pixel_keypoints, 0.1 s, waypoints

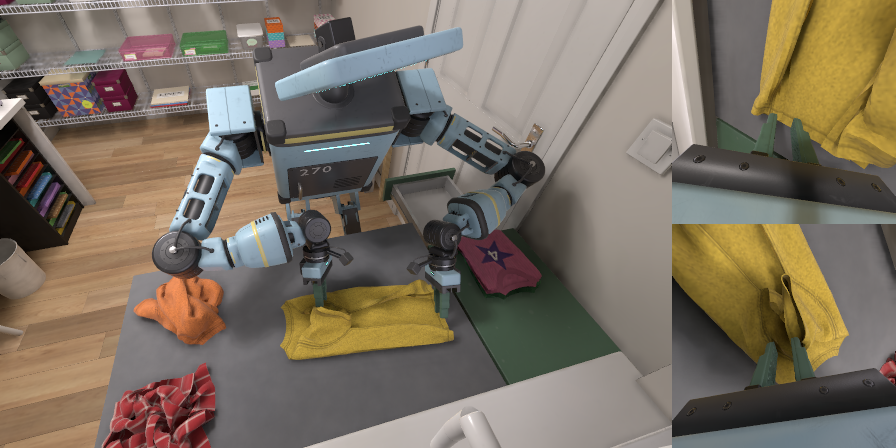R -40 201 835, 7 94 33, -24 33 -91, 21. L 280 230 827, 6 98 19, -11 -19 98, 21. Base. Camera 1553, 0 -69 -73

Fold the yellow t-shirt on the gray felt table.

R479542489485594500481609491 L604554490598611502607624494 B499499500
